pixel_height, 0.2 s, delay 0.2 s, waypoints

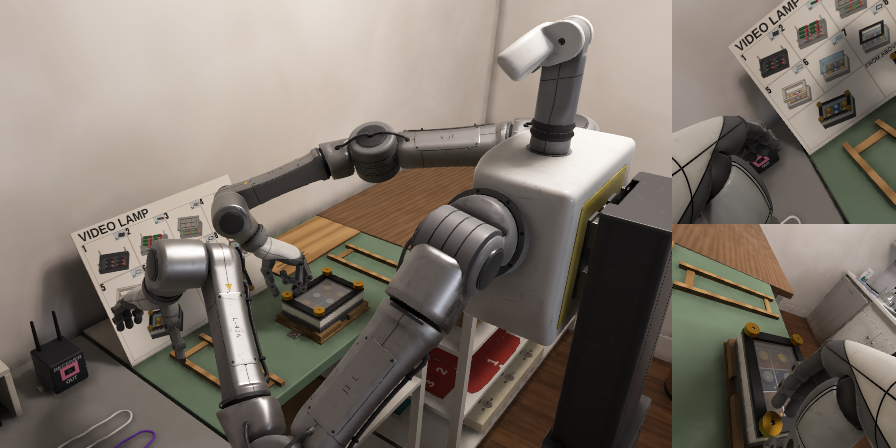R -108 740 1143, 1 100 -1, 97 -1 23, 28, tips 15 28 134, 26 73 135, 7 73 135, -11 44 70. L -313 668 864, 0 100 0, 78 0 -63, 104, tips 7 24 126, 25 -126 126, 7 -126 127, -11 -127 123. Base. Camera 830, 0 45 89, 100 -1 0

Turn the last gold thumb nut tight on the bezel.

R286288089502388501499t500500500i500500500m500500500r500500501 L158338162t500499500m500501500r500500500 B500500500
